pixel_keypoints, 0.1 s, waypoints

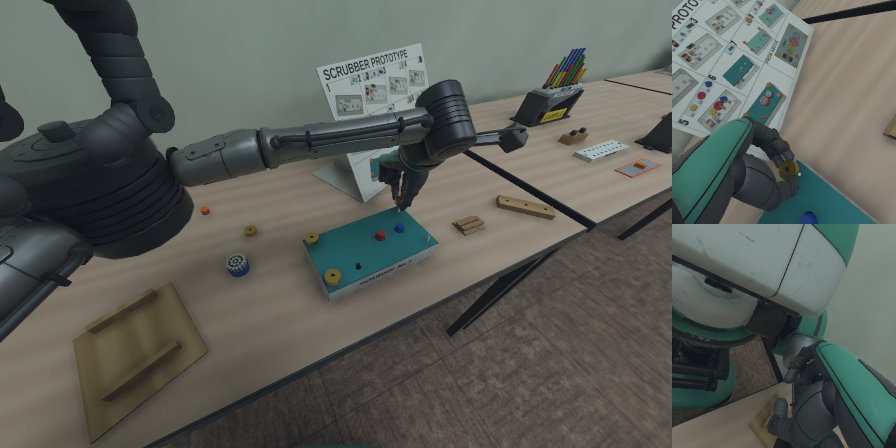R -106 -14 92, 0 70 71, -41 65 -64, 10, tips 18 29 106, 17 65 108, 6 43 74, -10 40 66, -22 39 60. L 136 -51 462, 0 70 71, 0 71 -70, 18, tips 15 -30 124, 23 -64 125, 6 -63 125, -10 -43 56, -22 -42 51. Base. Head 0 26. Camera 370, 0 -69 -72

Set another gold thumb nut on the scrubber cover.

R028019500274424478202476508t500500500i500500500m500500499r500500500l500500500 L578382506565469518563458496t501489497i499506498m500505498r500500500l500500500 B500500500 E503502
